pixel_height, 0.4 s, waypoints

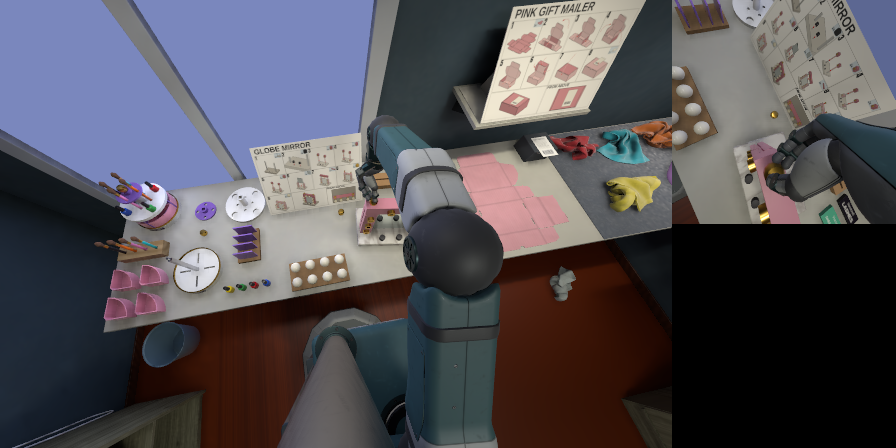R 118 629 359, 33 80 -51, -43 60 67, 15, tips 16 34 124, 24 62 125, 7 66 126. Base. Head 80 67. Camera 913, 0 92 39, 100 0 0

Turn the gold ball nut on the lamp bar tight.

R374197282500605500486t500503499i499497499m499496498 B500500500 E500500
